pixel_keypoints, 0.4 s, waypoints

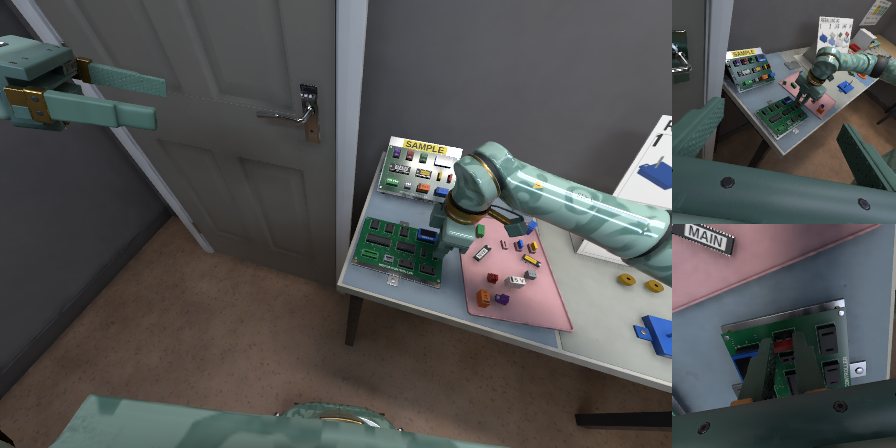R 224 52 546, 0 61 79, -31 75 -58, 18. L -212 -141 288, 88 -1 47, 37 62 -69, 110. Base. Camera 514, 0 -61 -79

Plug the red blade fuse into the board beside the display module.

R622486514601532502601543521 L155270499 B500500500
